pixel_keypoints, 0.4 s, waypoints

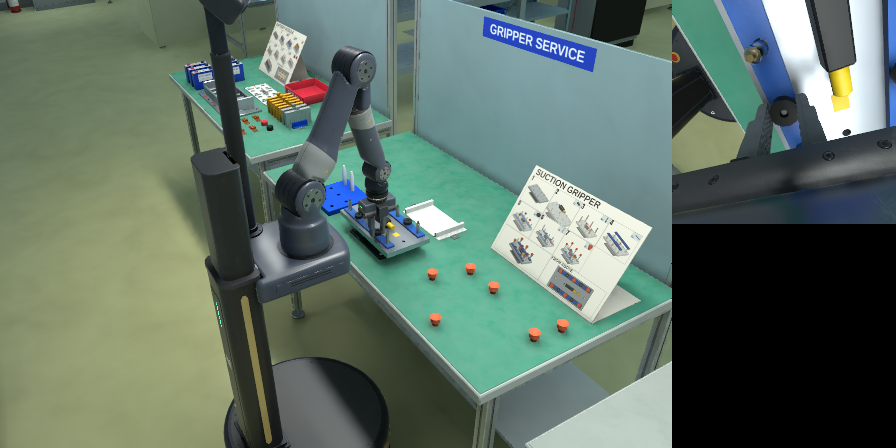R 133 22 1907, 5 84 54, 91 -26 33, 27. Base. Camera 1140, -5 -84 -54

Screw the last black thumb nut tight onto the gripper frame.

R540461500538510503543508497 B500500500
